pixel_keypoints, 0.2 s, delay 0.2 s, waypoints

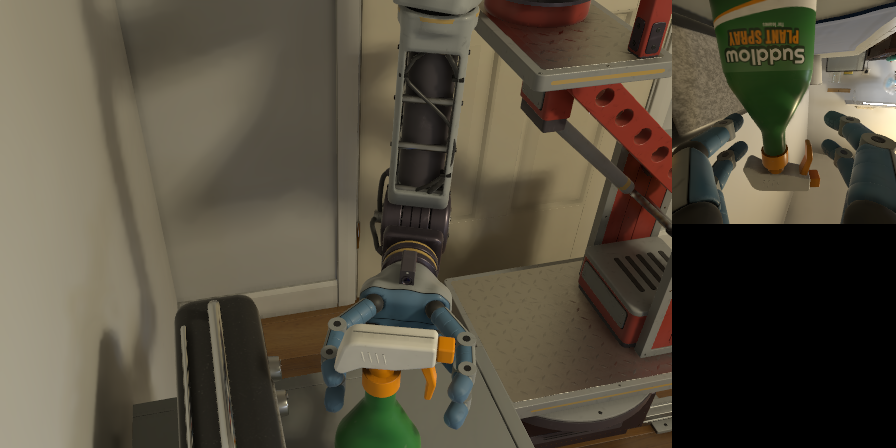R 52 150 618, -16 61 -77, 99 9 -13, 90, tips 18 -53 147, 18 53 147, -18 53 147, -18 -53 147. Camera 643, -1 -79 -62

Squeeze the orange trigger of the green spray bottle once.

R569609500504738499611760501t500506500i500492500m500492500r500508500
